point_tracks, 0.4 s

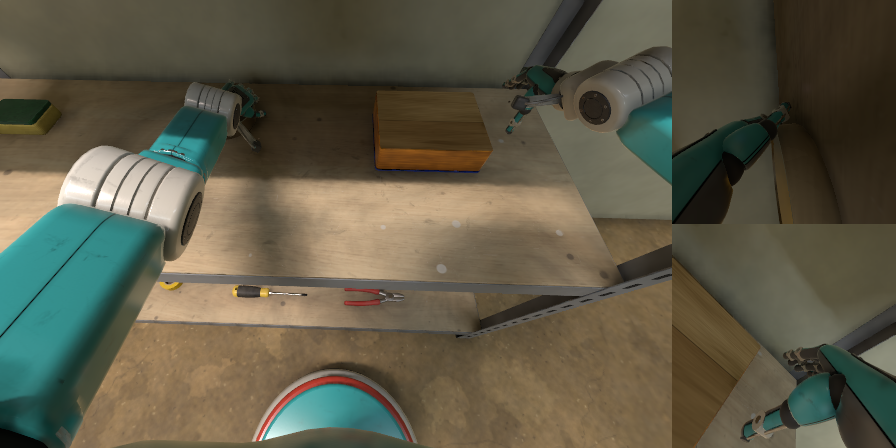R 270 -183 417, -9 18 98, 9 -98 18, 63, tips 10 -8 81, 14 69 82, 3 70 83, -8 70 80, -19 69 68. L -190 -212 526, -45 6 89, -44 85 -28, 12, tips 45 -58 57, 20 -77 77, 4 -83 81, -13 -77 78, -28 -65 67. Head 2 60. Camera 365, 0 -50 -87
0: (587.2, 39.8, 0.300)
1: (509.7, 129.7, 0.409)
2: (508.4, 81.4, 0.425)
3: (0.010, -0.008, 0.081)
4: (0.014, 0.069, 0.082)
5: (0.003, 0.070, 0.083)
6: (-0.008, 0.070, 0.080)
7: (-0.019, 0.069, 0.068)
10: (247.5, 82.4, 0.419)
11: (233.1, 120.7, 0.521)
12: (242.1, 108.4, 0.531)
13: (0.045, -0.058, 0.057)
14: (0.020, -0.077, 0.077)
15: (0.004, -0.083, 0.081)
16: (-0.013, -0.077, 0.078)
17: (-0.028, -0.065, 0.067)
head: (0.035, 1.046)

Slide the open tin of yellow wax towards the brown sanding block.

0: (586.9, 40.2, 0.300)
1: (509.6, 129.9, 0.410)
2: (508.2, 81.7, 0.425)
10: (208.6, 79.4, 0.416)
11: (199.1, 124.2, 0.513)
12: (207.3, 111.9, 0.524)
14: (0.020, -0.076, 0.077)
15: (0.004, -0.082, 0.082)
17: (-0.029, -0.065, 0.067)
